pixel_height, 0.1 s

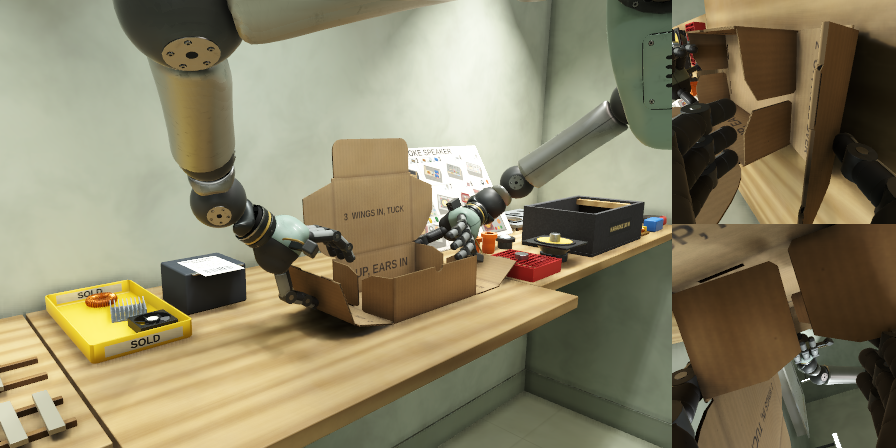R 194 241 1011, -69 29 -66, 60 -27 -75, 118, tips 0 -68 146, 23 67 146, 0 67 147, -23 67 147. L -19 241 808, 62 61 49, -49 79 -37, 75, tips 0 48 145, 23 -45 146, 0 -45 146, -23 -45 146. Base. Camera 321, 0 19 98, 100 0 0

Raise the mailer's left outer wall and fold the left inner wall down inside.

R430251071503501503497t500502500i500483504m500500500r500501500 L333255111513501483499t500499501i500500500m500500500r500500500 B500500500
